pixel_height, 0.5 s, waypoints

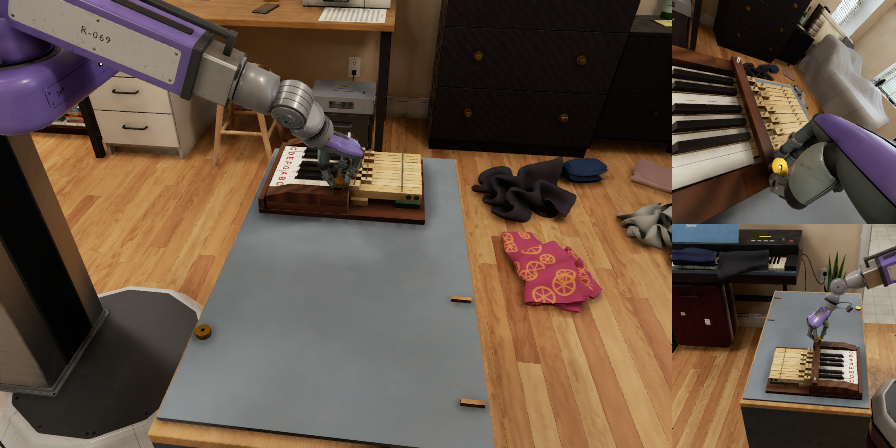R 8 562 884, -1 100 0, 84 1 54, 16, tips 15 31 122, 24 63 123, 6 62 123, -8 28 66, -17 31 57. Base. Camera 663, 0 61 79, 100 0 0

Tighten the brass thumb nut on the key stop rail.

R338178101499585499485t502515494i498492498m500493497r500500498l500500500 B500500500
